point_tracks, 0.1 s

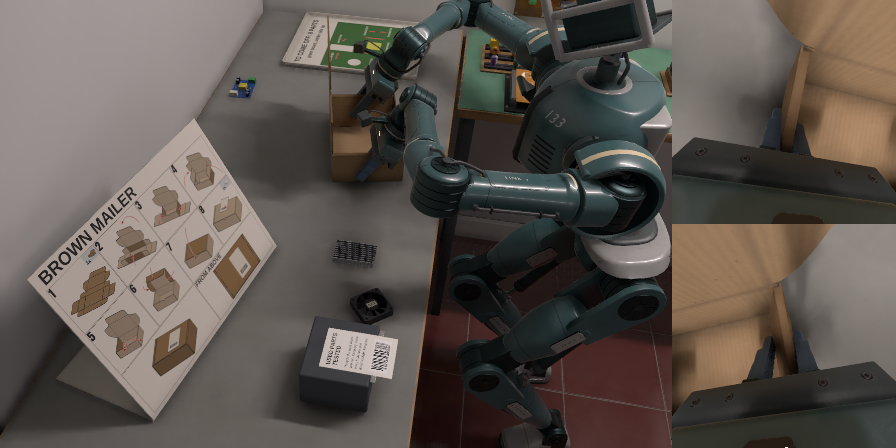R 46 -277 1615, -57 61 55, -3 -69 73, 26. L 56 -112 1466, -52 63 57, -4 -69 72, 9. Base. Camera 946, 1 -73 -69
0: (384.4, 71.8, 1.549)
1: (354.5, 113.7, 1.598)
2: (353.6, 102.9, 1.632)
10: (392.0, 132.9, 1.397)
11: (360.3, 167.5, 1.477)
12: (361.1, 175.9, 1.456)
base: (0.000, 0.000, 0.000)

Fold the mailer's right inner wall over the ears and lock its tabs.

0: (382.3, 74.2, 1.557)
1: (353.1, 114.6, 1.613)
2: (352.5, 105.7, 1.639)
10: (392.0, 138.6, 1.407)
11: (359.0, 172.3, 1.484)
12: (359.7, 179.8, 1.465)
